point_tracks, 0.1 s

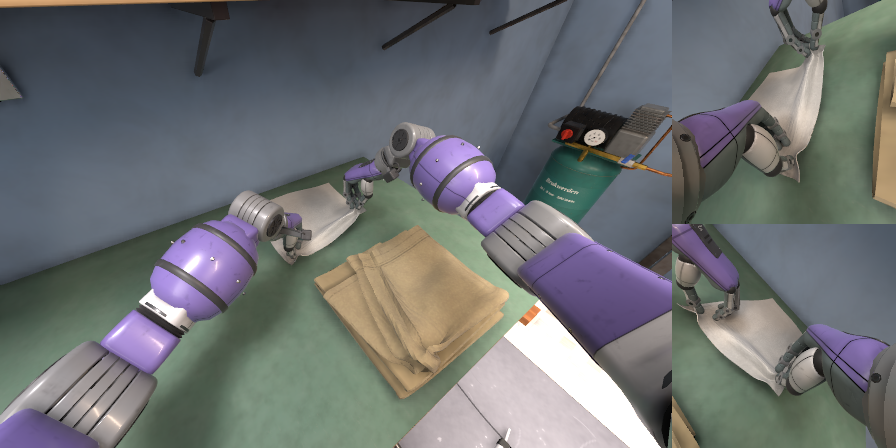R 55 -51 696, -1 74 68, -83 -38 41, 0, tips 17 43 122, 23 58 126, 3 54 125, -13 51 122. L -102 63 651, 0 74 67, -14 67 -73, 16, tips 15 -33 123, 21 -63 125, 4 -65 125, -12 -66 121. Base. Head -18 42. Camera 497, 0 -74 -67
0: (359.3, 162.7, 0.615)
1: (359.4, 204.9, 0.692)
2: (352.8, 202.2, 0.700)
3: (0.017, 0.043, 0.122)
4: (0.023, 0.058, 0.126)
5: (0.003, 0.054, 0.125)
6: (-0.013, 0.051, 0.122)
10: (287.1, 210.9, 0.570)
11: (291.3, 254.4, 0.637)
12: (295.1, 243.5, 0.664)
13: (0.015, -0.033, 0.123)
14: (0.021, -0.063, 0.125)
15: (0.004, -0.065, 0.125)
16: (-0.012, -0.066, 0.121)
base: (0.000, 0.000, 0.000)
head: (-0.316, 0.734)

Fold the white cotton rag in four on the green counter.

0: (359.2, 162.7, 0.616)
1: (359.4, 204.9, 0.693)
2: (352.8, 202.2, 0.701)
3: (0.019, 0.069, 0.108)
4: (0.020, 0.036, 0.116)
5: (0.005, 0.047, 0.120)
10: (286.9, 213.8, 0.572)
11: (290.9, 257.5, 0.638)
12: (294.8, 246.0, 0.666)
13: (0.016, -0.036, 0.122)
14: (0.021, -0.062, 0.124)
15: (0.004, -0.064, 0.125)
16: (-0.012, -0.062, 0.121)
head: (-0.314, 0.732)
